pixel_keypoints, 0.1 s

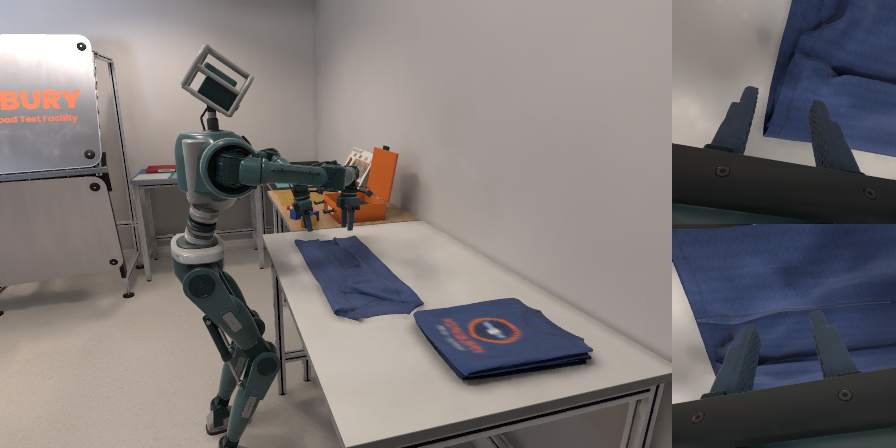R 43 8 1705, -5 98 21, 44 21 -87, 44. L -114 12 1771, 17 94 28, 28 23 -93, 44. Base. Camera 581, -1 -96 -28

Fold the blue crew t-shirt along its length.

R510459520504500519511505519 L466463501473508500470502500 B500500500
